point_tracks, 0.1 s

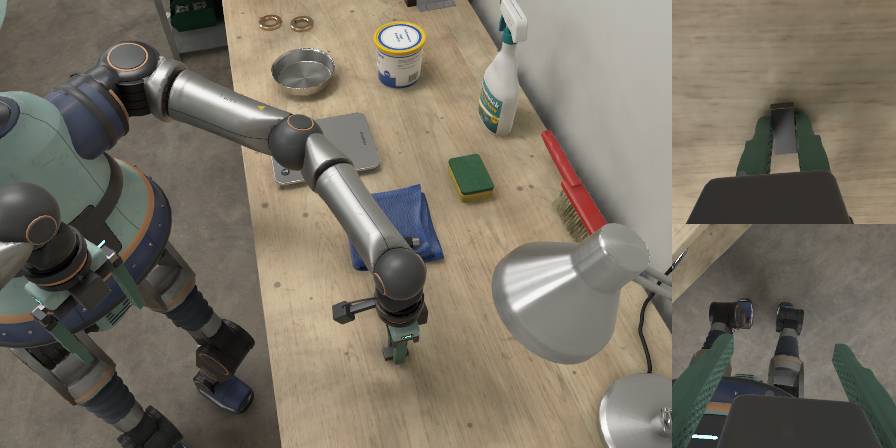R -290 131 746, 7 61 79, -56 68 -47, 80. L 98 205 942, 6 61 79, 24 76 -60, 17. Camera 889, -6 -61 -79
0: (68.9, 275.0, 0.650)
1: (137.0, 296.2, 0.769)
2: (79.1, 355.6, 0.722)
10: (397.2, 313.2, 0.847)
11: (399.0, 359.4, 0.930)
12: (392.0, 339.0, 0.953)

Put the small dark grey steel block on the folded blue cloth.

0: (68.9, 275.1, 0.651)
1: (137.0, 296.3, 0.769)
2: (79.0, 355.7, 0.722)
10: (397.3, 307.0, 0.842)
11: (397.5, 349.4, 0.930)
12: (393.7, 338.2, 0.943)
